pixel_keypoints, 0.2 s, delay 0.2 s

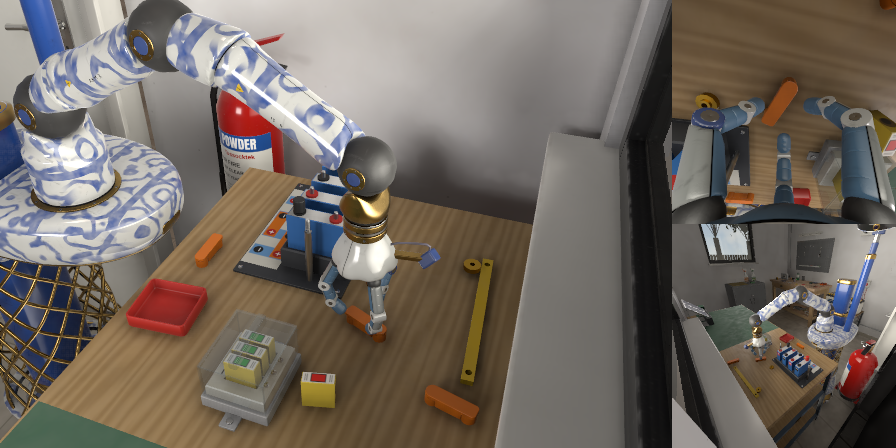R 41 128 892, 1 80 61, -67 46 -59, 51, tips 0 -34 147, 29 17 147, -29 17 146. Base. Camera 692, 0 -80 -61

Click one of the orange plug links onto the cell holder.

R528558525540628520511664525t500500500i500500500m499500500
